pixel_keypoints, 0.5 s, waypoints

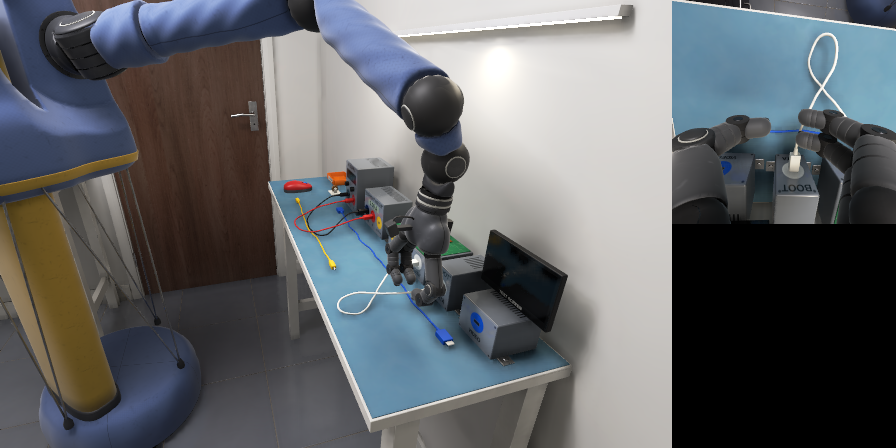R 144 129 728, -14 89 44, -30 -46 84, 30, tips 0 -27 159, 15 26 160, -15 26 160. Base. Camera 491, 0 -91 -42

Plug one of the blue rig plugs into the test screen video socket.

R604560398594661395581638396t500500500i500499500m500500500 B500500500
